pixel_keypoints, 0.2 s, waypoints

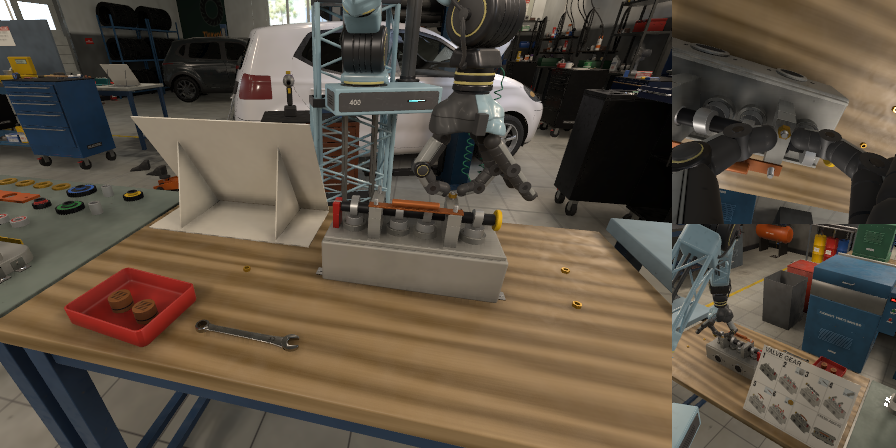R 216 -56 602, 0 88 47, 100 -1 1, 13, tips 0 -19 158, 30 123 158, 0 17 160, -30 124 158. Base. Camera 394, 0 -88 -47

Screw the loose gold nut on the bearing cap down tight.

R627355500607456489623451511t500501500i500501499m500500500r500501499 B500500500
